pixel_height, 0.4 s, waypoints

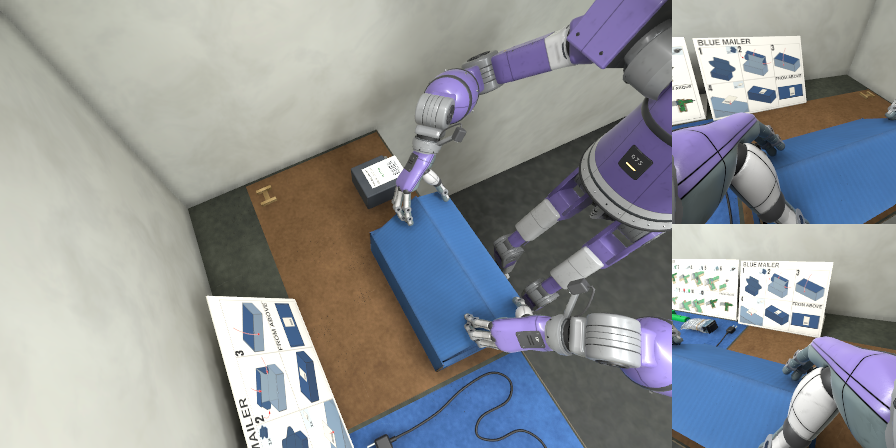R 134 793 434, 37 82 -43, -87 14 -47, 87, tips 15 -4 124, 21 98 126, 4 98 125, -12 100 121. L 242 793 187, -6 82 56, 94 -15 31, 88, tips 15 4 125, 21 -98 125, 4 -99 125, -13 -100 122. Base. Camera 1020, -9 89 45, 99 10 0

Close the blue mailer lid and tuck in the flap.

R425209222498499505501t500500500i500500500m501500500r500497500 L491311222498500505501t500500500i500500500m499501500r500503500 B500500500
